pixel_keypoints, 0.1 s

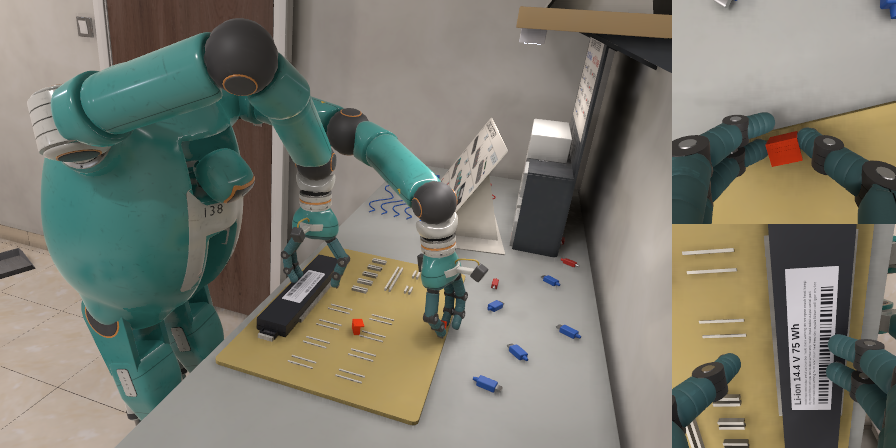R -41 103 1027, -2 93 37, -93 -15 33, 65, tips 0 -42 145, 12 41 147, -12 40 146. L 199 182 947, 15 93 35, -63 36 -69, 18, tips 0 18 146, 12 -15 147, -12 -18 147. Base. Camera 550, 6 -92 -38

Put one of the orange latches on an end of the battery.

R483496500503586498467577497t500505500i500497500m500496500 L602559500605652507611644494t500488495i500508496m500510496 B500500500
